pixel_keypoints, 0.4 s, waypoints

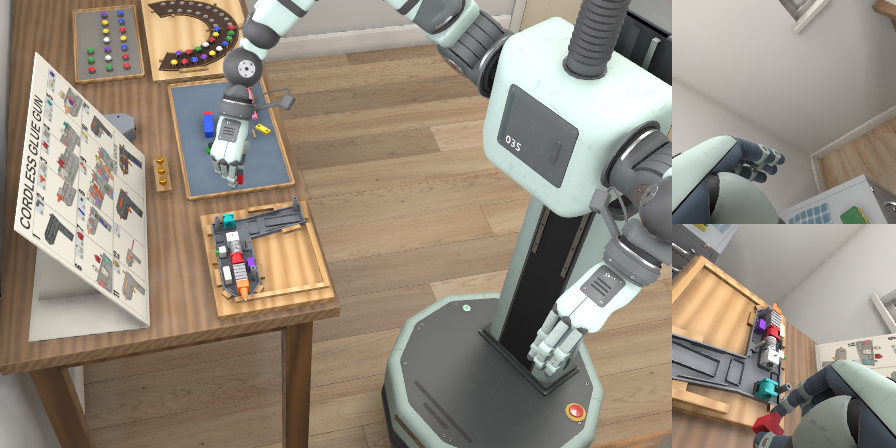R -182 -83 1456, -4 68 73, -27 70 -66, 7, tips 13 25 104, 13 52 105, 6 38 52, -8 36 47. L 278 137 971, -4 68 73, 80 -42 43, 81, tips 13 10 103, 18 -89 104, 3 -89 105, -11 -90 102. Base. Camera 1096, 4 -68 -73

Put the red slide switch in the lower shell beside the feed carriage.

R384382476394454474384461480t502514496i502487496m500500501r500499501 L753574500753639500698698500 B500500500
